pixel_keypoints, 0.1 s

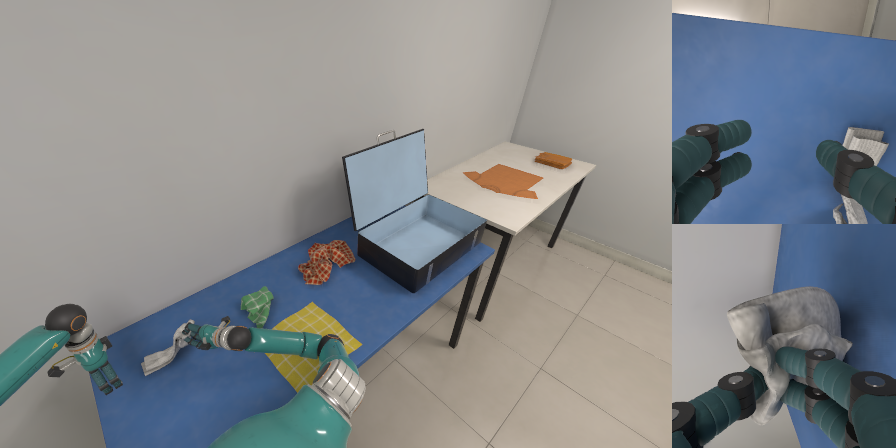R -501 377 1096, -88 12 47, 35 82 45, 0, tips 0 -15 145, 12 3 145, -12 2 146. L -600 407 856, 2 82 57, -70 -40 60, 40, tips 0 29 146, 12 -28 146, -12 -28 146. Base. Camera 1011, -1 -83 -56

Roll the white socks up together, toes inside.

R376663498352661504354664499t500534479i500476485m500475484 L255686500t500500500i500500500m500500500 B500500500
